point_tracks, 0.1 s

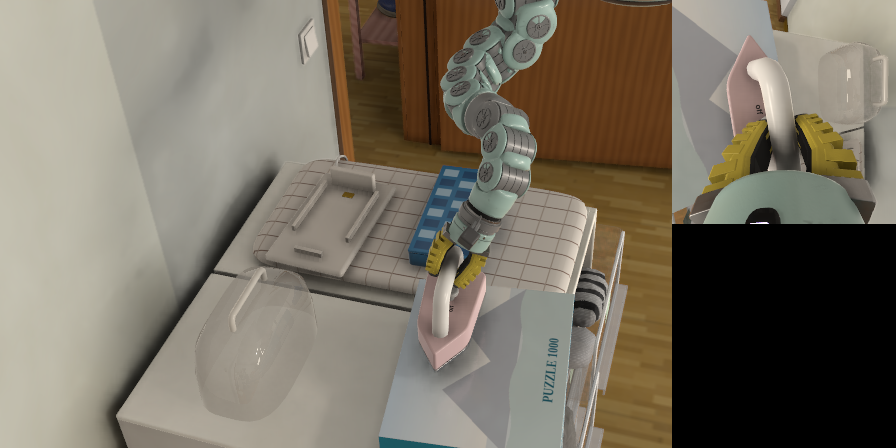R 180 77 1584, -42 80 42, -89 -45 -4, 21. Camera 1329, -10 -76 -64
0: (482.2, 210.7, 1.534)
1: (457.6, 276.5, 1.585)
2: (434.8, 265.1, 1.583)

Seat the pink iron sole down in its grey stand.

0: (451.0, 195.9, 1.567)
1: (422.4, 258.7, 1.615)
2: (410.7, 253.0, 1.614)
